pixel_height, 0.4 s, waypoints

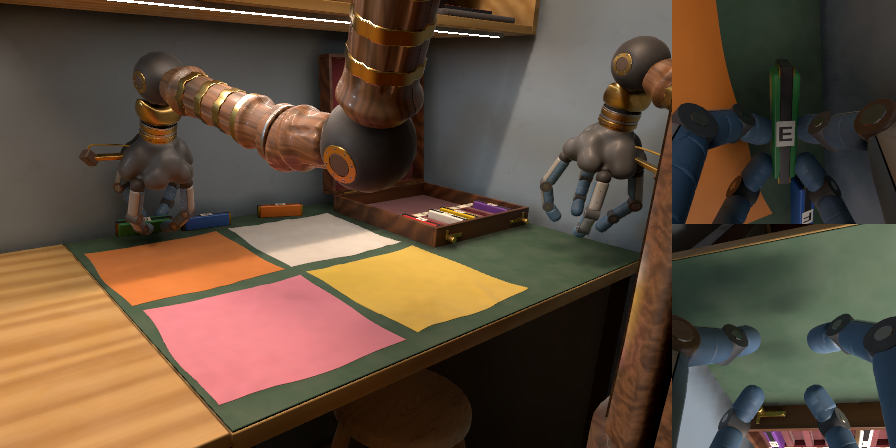R 454 250 950, -6 96 28, -95 -14 28, 60, tips 0 -40 179, 40 0 179, 0 40 179, -39 0 179. L -331 285 970, -20 92 34, -94 -28 20, 31, tips 0 26 176, 24 -1 175, 1 -24 175, -24 1 175. Base. Camera 324, 1 28 96, 100 -3 0

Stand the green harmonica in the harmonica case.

R578216073500500500499t500500500i500500500m500500500r500500500 L172213053499501499485t500497498i495503497m496506497r505496497 B499501500
